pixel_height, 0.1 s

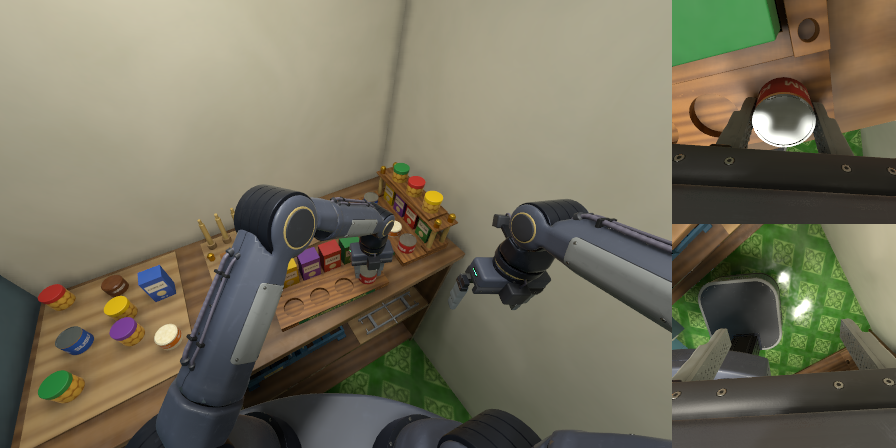R 292 494 254, 0 100 0, 100 0 -1, 110. L 94 682 447, 0 100 0, 99 0 12, 54. Base. Head 1 46. Camera 726, 0 73 69, 100 0 0

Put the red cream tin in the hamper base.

R483301232500500500500 L367272044500500500515 B500500500
